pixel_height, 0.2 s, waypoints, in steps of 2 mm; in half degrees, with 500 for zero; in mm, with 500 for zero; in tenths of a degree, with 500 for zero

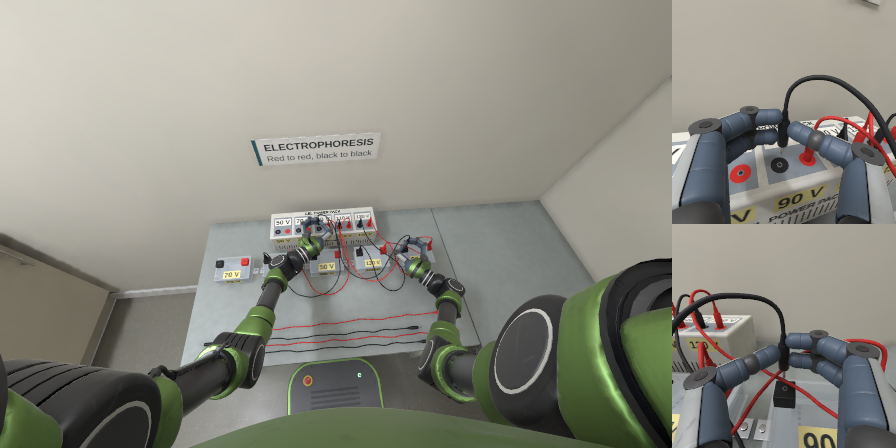R 273 839 477, -18 0 98, 98 -7 18, 5, tips 0 -12 128, 12 10 131, -12 11 131. L -66 801 545, 22 0 98, 98 0 -22, 6, tips 0 12 127, 12 -10 131, -12 -12 131. Base. Camera 1781, 0 84 55, 100 0 0

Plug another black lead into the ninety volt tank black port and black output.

R406239471500500500495t500503499i500497499m500496498 L318219490500500500494t500497498i500503498m500503499
